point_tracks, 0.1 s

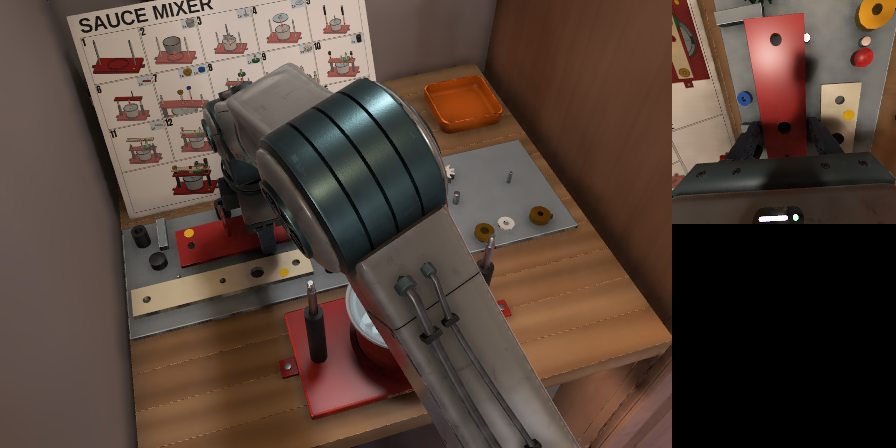R -106 -1 894, 2 51 86, 27 83 -49, 67. Camera 1599, -4 -64 -77
0: (251.0, 175.1, 0.791)
1: (255.8, 198.5, 0.916)
2: (268.6, 247.7, 0.873)

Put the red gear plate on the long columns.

0: (251.5, 177.7, 0.796)
1: (256.1, 200.5, 0.921)
2: (268.9, 249.6, 0.878)
